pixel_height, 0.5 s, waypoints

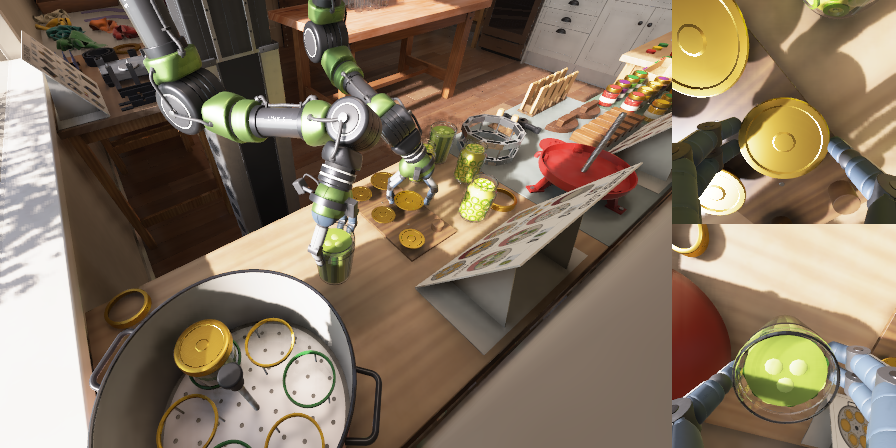R -13 478 392, -1 100 0, 52 0 86, 76, tips 0 -46 145, 12 47 147, -12 47 147. L 201 604 659, -1 100 1, 98 1 -18, 81, tips 0 50 146, 12 -48 147, -12 -48 147. Base. Camera 641, -1 73 68, 100 2 0

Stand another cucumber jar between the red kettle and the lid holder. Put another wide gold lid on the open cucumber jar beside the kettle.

R340259105500497499486t500533494i500471496m500472496 L408198037500500500497t500498500i500501500m500502500 B500500500
